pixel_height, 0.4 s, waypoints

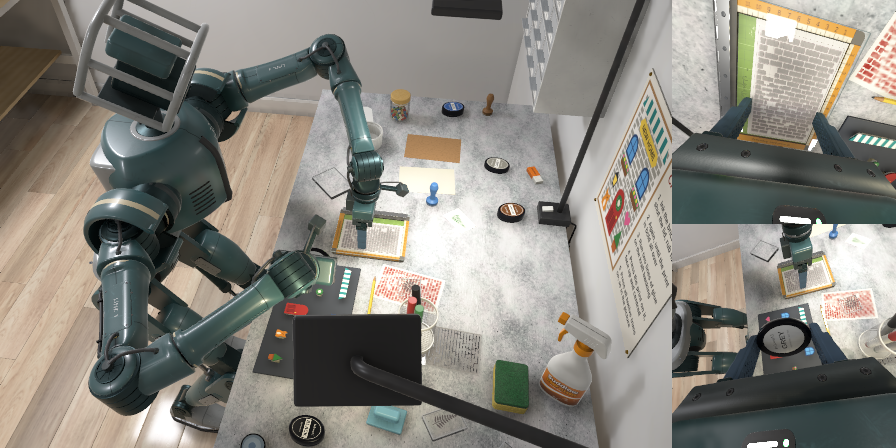R -59 875 712, 12 71 70, 98 1 -18, 69. L 54 1055 959, 0 100 0, -18 0 -98, 85. Base. Camera 1086, -1 73 68, 100 2 0

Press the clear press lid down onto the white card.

R312261210500500500493 L364233014500500500500 B500500500
